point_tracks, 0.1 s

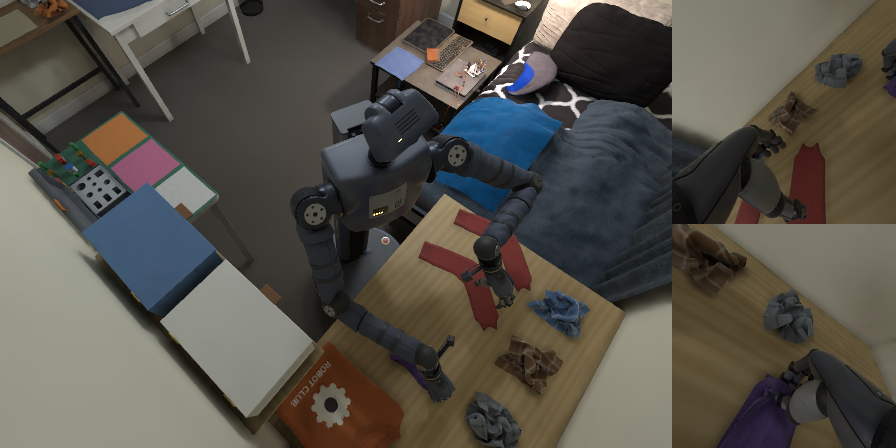R 338 532 1191, -1 39 92, 64 71 -30, 2, tips 17 44 122, 21 60 125, 4 61 125, -13 56 122, -28 58 109. L 509 236 1190, 3 44 90, -66 -67 35, 80, tips 15 1 125, 21 -94 126, 4 -94 125, -13 -94 122, -28 -94 107. Base. Camera 1310, -3 -44 -90
0: (446.7, 382.7, 1.081)
1: (433.7, 379.3, 1.194)
2: (438.4, 384.7, 1.188)
3: (0.017, 0.044, 0.122)
4: (0.021, 0.060, 0.125)
5: (0.004, 0.061, 0.125)
6: (-0.013, 0.056, 0.122)
7: (-0.028, 0.058, 0.109)
10: (501.3, 283.4, 1.082)
11: (475.3, 282.8, 1.207)
12: (499.4, 304.9, 1.172)
13: (0.015, 0.001, 0.125)
14: (0.021, -0.094, 0.126)
15: (0.004, -0.094, 0.125)
16: (-0.013, -0.094, 0.122)
17: (-0.028, -0.094, 0.107)
base: (0.000, 0.000, 0.000)

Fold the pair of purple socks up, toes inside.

0: (446.7, 382.6, 1.080)
1: (433.7, 379.2, 1.193)
2: (438.1, 384.2, 1.188)
3: (0.019, 0.067, 0.110)
4: (0.020, 0.041, 0.118)
5: (0.004, 0.052, 0.122)
6: (-0.013, 0.055, 0.122)
7: (-0.027, 0.058, 0.109)
10: (501.4, 283.6, 1.082)
11: (475.5, 283.0, 1.207)
12: (499.5, 305.1, 1.172)
14: (0.021, -0.093, 0.126)
15: (0.004, -0.093, 0.125)
17: (-0.028, -0.096, 0.107)
